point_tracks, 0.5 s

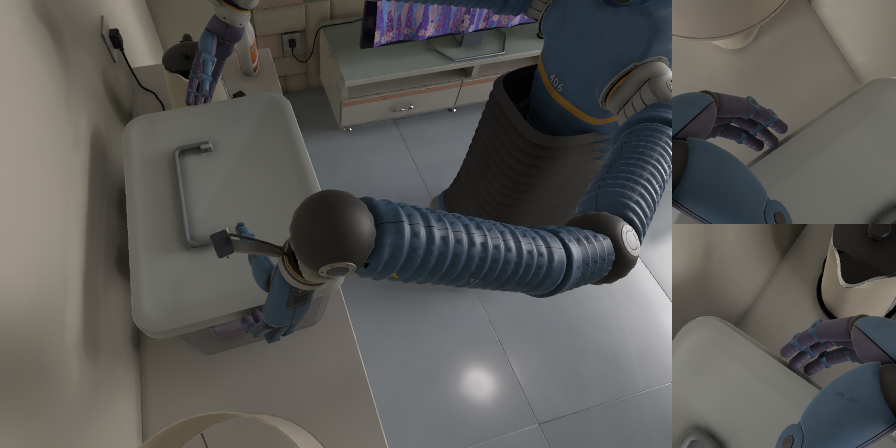R -259 -241 816, -25 97 4, -43 -14 89, 116, tips 15 -27 139, 23 111 142, 7 108 143, -10 111 138. L -128 75 620, -56 -16 82, -6 -97 -23, 116, tips 15 27 139, 23 -111 142, 5 -106 143, -11 -111 137. Camera 1660, 2 -54 -84
0: (212.7, 32.4, 0.811)
1: (203.5, 90.3, 0.755)
2: (192.8, 99.1, 0.876)
3: (0.015, -0.027, 0.139)
4: (0.023, 0.111, 0.142)
5: (0.007, 0.108, 0.143)
6: (-0.010, 0.111, 0.138)
10: (284.5, 300.6, 0.522)
11: (240.7, 229.3, 0.605)
12: (250.7, 319.1, 0.635)
13: (0.015, 0.027, 0.139)
14: (0.023, -0.111, 0.142)
15: (0.005, -0.106, 0.143)
16: (-0.011, -0.111, 0.137)

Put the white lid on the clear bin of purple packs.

0: (212.5, 18.8, 0.788)
1: (202.7, 75.6, 0.729)
2: (191.0, 88.7, 0.847)
5: (0.003, 0.092, 0.144)
6: (-0.010, 0.112, 0.138)
10: (285.2, 292.6, 0.499)
11: (239.2, 218.1, 0.578)
12: (247.2, 308.8, 0.611)
15: (0.005, -0.090, 0.144)
16: (-0.011, -0.111, 0.138)
